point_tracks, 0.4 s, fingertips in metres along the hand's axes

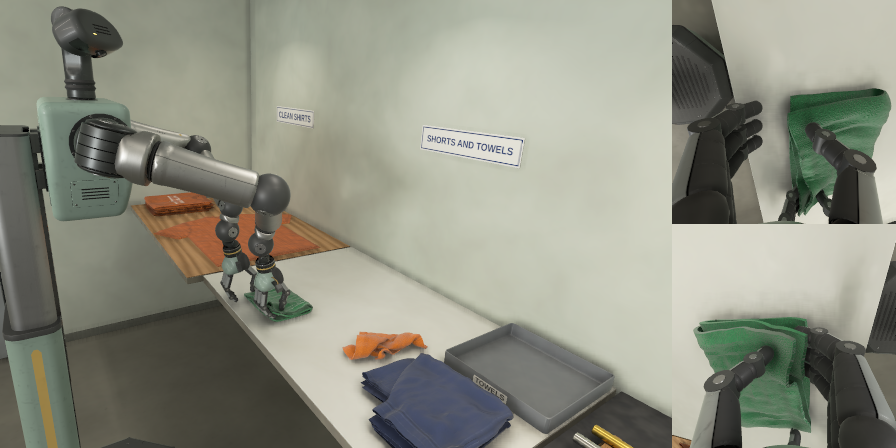R -196 272 1403, 13 91 39, -81 32 -48, 23, tips 0 -21 145, 23 19 147, 0 19 146, -23 19 147. L -323 232 1505, 13 91 39, 88 -29 38, 50, tips 0 35 145, 23 -33 147, 0 -33 147, -23 -33 147. Base. Camera 722, 5 -95 -30
0: (267.2, 275.3, 1.355)
1: (280.1, 304.6, 1.413)
2: (268.5, 310.1, 1.392)
3 thumb: (0.000, -0.021, 0.145)
4 index: (0.023, 0.019, 0.147)
5 middle: (0.000, 0.019, 0.146)
6 ring: (-0.023, 0.019, 0.147)
10: (234.1, 259.7, 1.458)
11: (251.4, 286.6, 1.518)
12: (232.1, 293.7, 1.491)
13 thumb: (0.000, 0.035, 0.145)
14 index: (0.023, -0.033, 0.147)
15 middle: (0.000, -0.033, 0.147)
16 ring: (-0.023, -0.033, 0.147)
base: (0.000, 0.000, 0.000)

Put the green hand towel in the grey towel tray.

0: (266.8, 275.1, 1.355)
1: (279.5, 304.8, 1.412)
2: (266.0, 310.8, 1.388)
3 thumb: (0.000, -0.024, 0.145)
4 index: (0.023, 0.023, 0.147)
5 middle: (0.000, 0.023, 0.146)
6 ring: (-0.023, 0.023, 0.147)
10: (234.1, 259.7, 1.458)
11: (251.5, 286.5, 1.518)
12: (232.0, 293.7, 1.491)
13 thumb: (0.000, 0.034, 0.145)
